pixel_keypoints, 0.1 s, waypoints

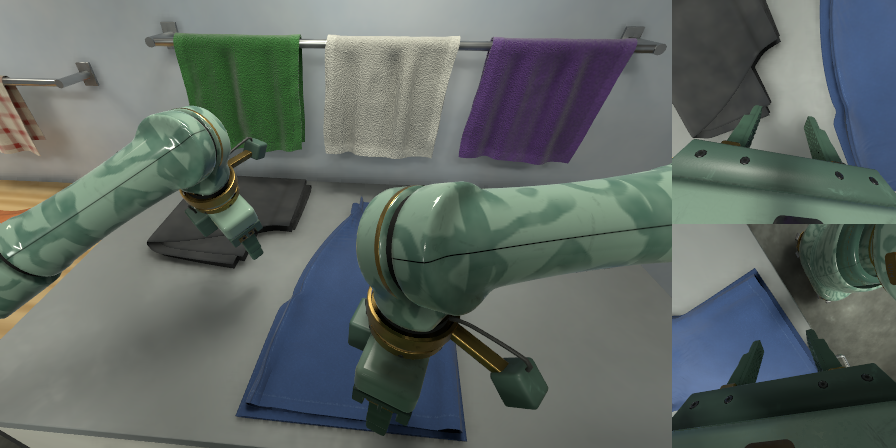R 56 175 335, -2 78 63, -43 56 -70, 60. L -153 23 522, 5 51 86, 68 61 -41, 60. Base. Head 5 38. Camera 1258, 0 -79 -62

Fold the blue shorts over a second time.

R596648505582694505563800506 L384469444421566444399511457 B500500499 E505501
